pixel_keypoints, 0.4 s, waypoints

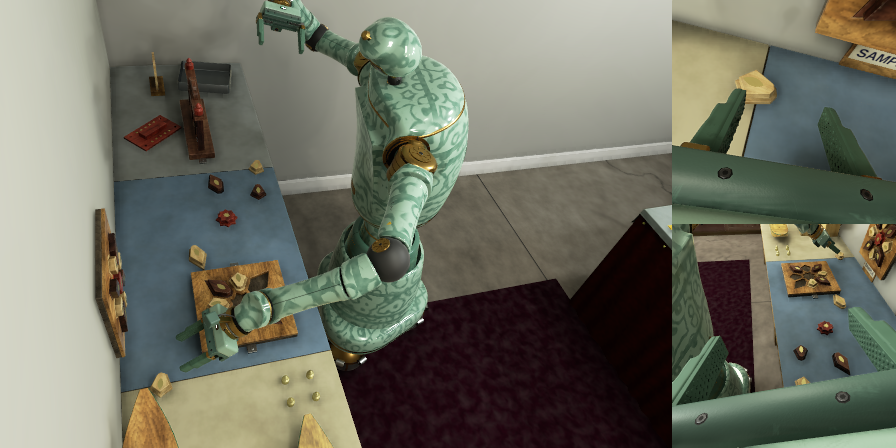R -155 -514 1493, 7 95 -31, -90 -7 -43, 110. L -336 283 1160, -85 49 18, -30 -73 61, 67. Base. Camera 1161, 14 -67 -73

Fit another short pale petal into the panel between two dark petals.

R444180500466238500423224500 L384670478338676482338730479 B500500500
